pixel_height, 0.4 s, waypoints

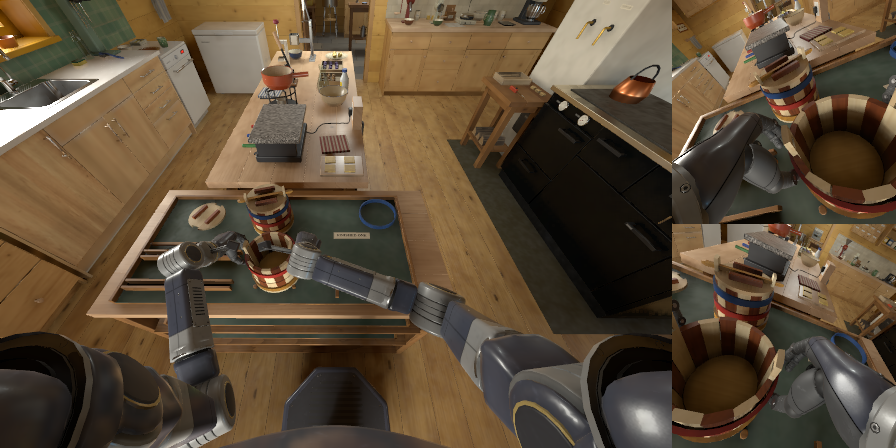R -122 643 383, -26 96 9, 16 -4 99, 42, tips 16 18 124, 24 76 125, 7 75 125, -10 40 66, -22 39 59. L -305 642 383, 24 97 8, 16 4 -99, 42, tips 16 -18 125, 24 -75 125, 6 -75 125, -10 -41 66, -21 -39 59. Base. Head 0 52. Camera 771, 0 78 62, 100 0 0

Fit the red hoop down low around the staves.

R298256106495500500499t505499500i500499500m500500500r500501499l500500500 L246256106495501499499t505500500i500501501m500500500r500500500l500500499 B500500500
